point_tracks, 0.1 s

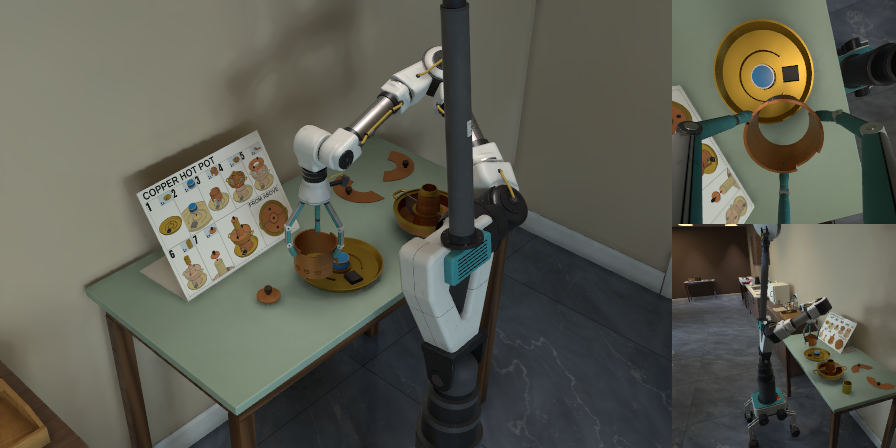R -50 55 2206, 0 82 57, -5 57 -82, 102, tips 0 -58 199, 49 29 199, -50 29 199. Base. Camera 1449, 0 -82 -58
0: (314.1, 205.1, 2.137)
1: (316.5, 230.8, 2.256)
2: (313.0, 259.9, 2.156)
3: (0.000, -0.058, 0.199)
4: (0.049, 0.029, 0.199)
5: (-0.050, 0.029, 0.199)
base: (0.000, 0.000, 0.000)

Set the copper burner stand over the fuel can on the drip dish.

0: (323.0, 198.3, 2.159)
1: (329.3, 226.3, 2.270)
2: (317.4, 250.3, 2.186)
3: (0.000, -0.034, 0.197)
4: (0.019, 0.011, 0.195)
5: (-0.020, 0.010, 0.195)
